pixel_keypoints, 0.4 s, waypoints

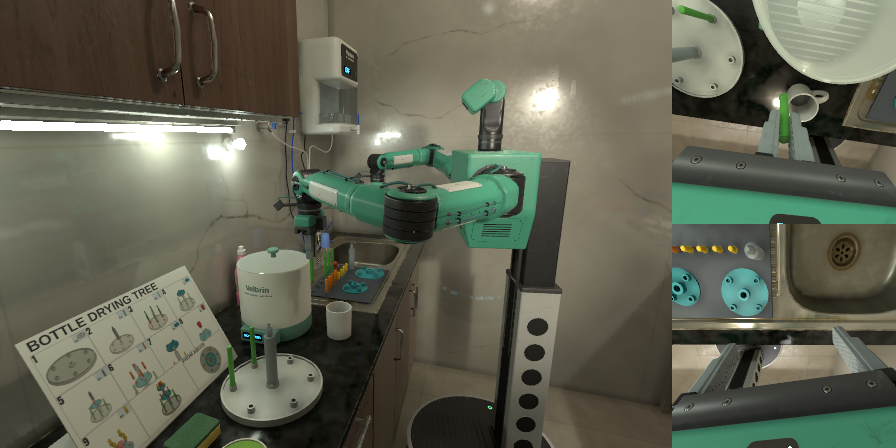R 190 -76 1667, 2 97 23, 16 -23 96, 110. L -72 86 1043, 2 97 24, 33 -23 91, 11. Base. Camera 609, -2 -97 -23

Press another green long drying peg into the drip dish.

R540435500539478500540470500 L446492347451559347447563354 B500500500
